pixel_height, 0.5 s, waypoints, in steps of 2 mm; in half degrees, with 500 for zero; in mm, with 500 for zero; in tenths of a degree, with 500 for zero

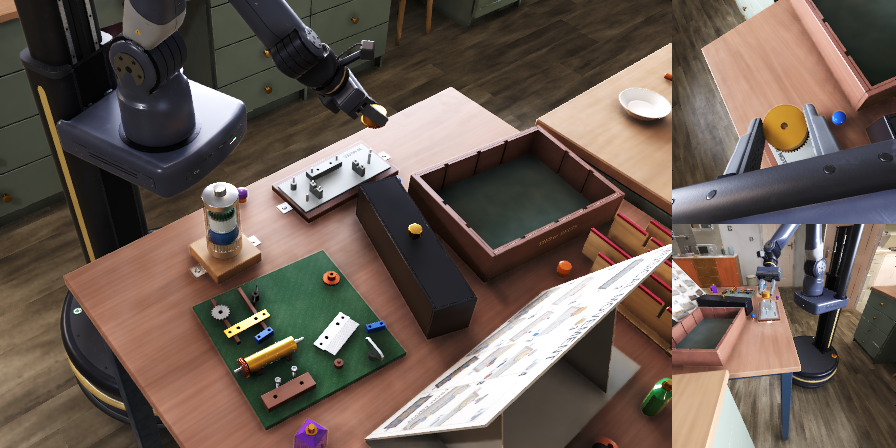R 114 766 1044, 65 71 27, 38 0 -92, 43. Base. Camera 1745, 4 72 70, 100 -5 0

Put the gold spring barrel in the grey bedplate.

R371133465499502502490 B500500500
